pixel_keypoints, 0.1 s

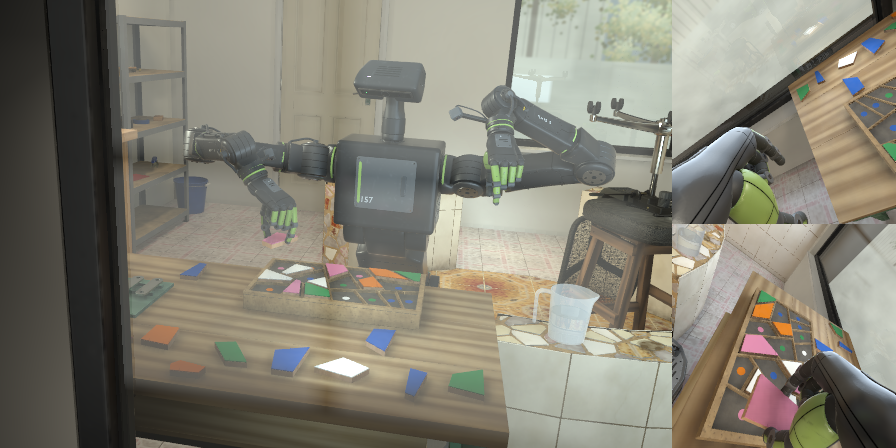R -133 28 1469, -5 96 27, 89 17 -43, 25, tips 15 18 125, 14 72 126, 6 45 63, -10 42 56, -22 42 51. L 352 -65 1425, -4 96 28, 4 -27 96, 39, tips 15 -10 124, 14 -84 125, 6 -44 74, -10 -40 66, -22 -39 59. Base. Camera 559, 5 -96 -28

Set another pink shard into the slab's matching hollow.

R446463517439536513450538520t501513498i502487498m500500500r500500500l500500500 L660376500t500500500i500500500m500500500r500500500l500500500 B500500500
